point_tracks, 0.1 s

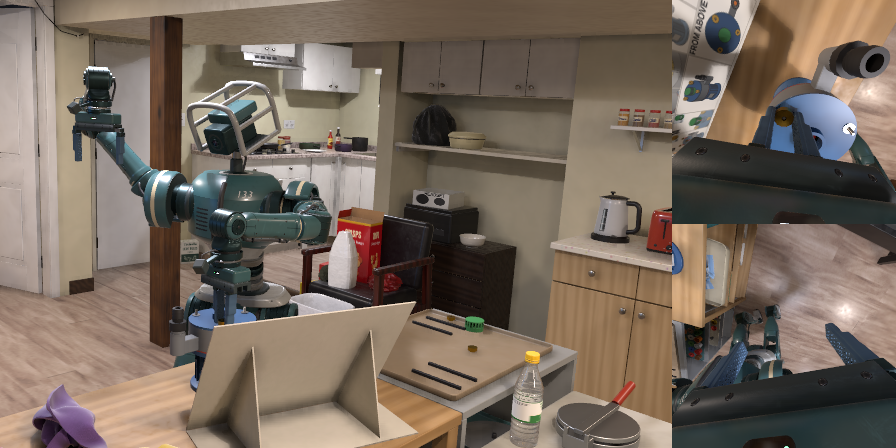R -635 -176 1810, -5 98 18, -98 -9 19, 110. L -241 205 1458, -6 98 18, -74 -16 65, 25. Base. Camera 652, 5 -98 -18
0: (97.3, 112.0, 1.788)
1: (120.2, 159.0, 1.798)
2: (75.9, 155.7, 1.822)
10: (225.1, 264.1, 1.436)
11: (216.6, 315.5, 1.472)
12: (229.8, 320.8, 1.443)
base: (0.000, 0.000, 0.000)

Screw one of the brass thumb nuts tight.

10: (224.9, 264.1, 1.437)
11: (221.4, 315.6, 1.474)
12: (224.9, 320.8, 1.441)
